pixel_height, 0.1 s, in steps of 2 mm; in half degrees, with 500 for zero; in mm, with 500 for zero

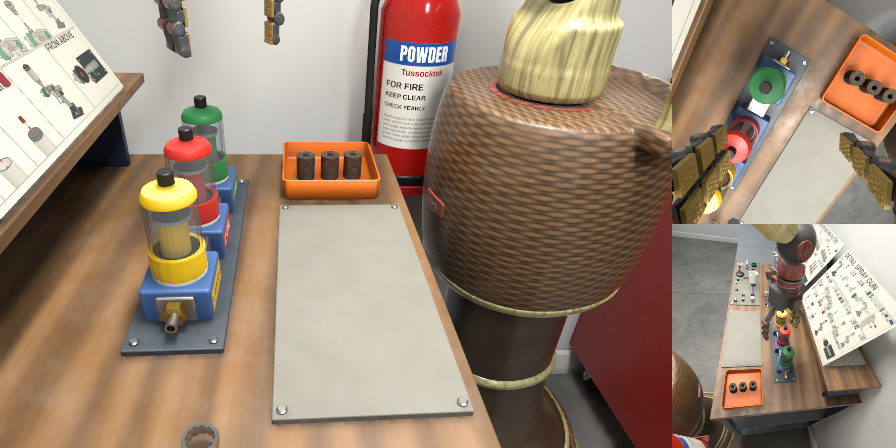R -124 136 625, -1 100 0, 80 1 60, 108. Camera 1242, 2 53 85, 100 -3 0

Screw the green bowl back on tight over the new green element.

R251033558500483499524
